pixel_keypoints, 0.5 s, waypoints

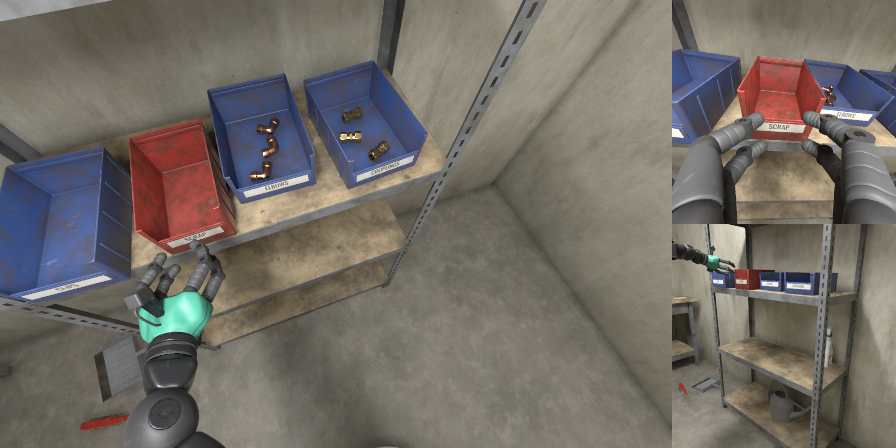R -257 61 510, -25 -67 70, 94 -35 0, 42, tips 18 -29 146, 18 29 147, -18 29 147, -18 -29 147. Camera 1097, -1 -45 -89

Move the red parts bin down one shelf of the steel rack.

R289663467290561456325550463t500500500i500500500m500500500r500500500
